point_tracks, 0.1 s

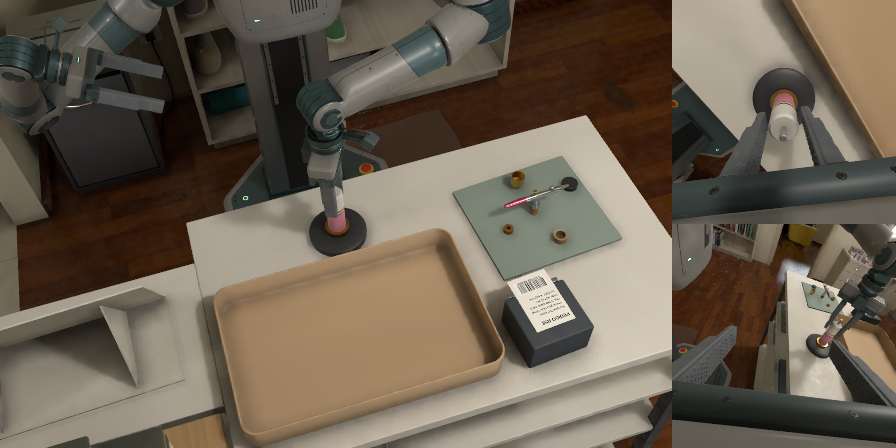R -352 -267 1536, 93 15 34, 18 62 -77, 128. L -4 -47 1540, 8 60 80, -19 79 -58, 46. Base. Camera 2189, -8 -60 -80
0: (92.6, 73.8, 1.494)
1: (155.5, 69.4, 1.592)
2: (156.1, 106.0, 1.479)
10: (327.7, 158.7, 1.445)
11: (329.8, 212.5, 1.521)
12: (336.2, 186.4, 1.559)
base: (0.000, 0.000, 0.000)

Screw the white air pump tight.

0: (92.6, 73.7, 1.495)
1: (155.5, 69.4, 1.592)
2: (156.0, 105.9, 1.479)
10: (327.7, 158.8, 1.444)
11: (331.8, 204.5, 1.532)
12: (334.3, 194.1, 1.548)
